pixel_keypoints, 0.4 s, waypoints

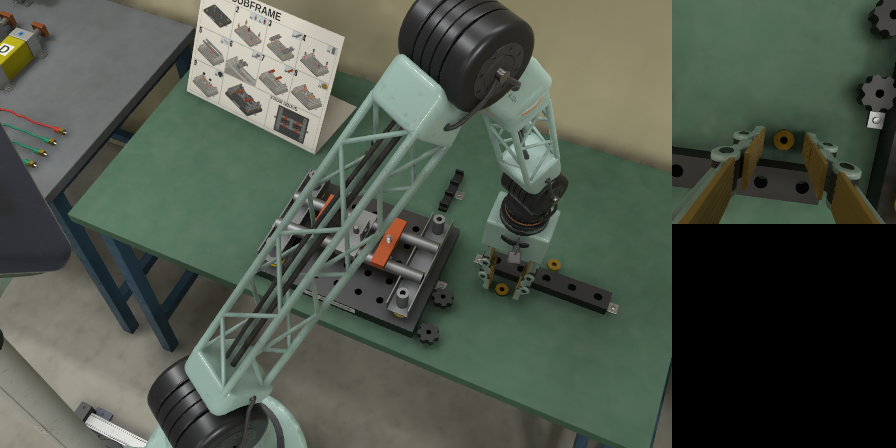R 355 123 1524, 4 58 81, -90 -33 28, 52. Base. Camera 1368, -4 -57 -82

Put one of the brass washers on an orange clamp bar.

R674544507681599507648580507 B500500500
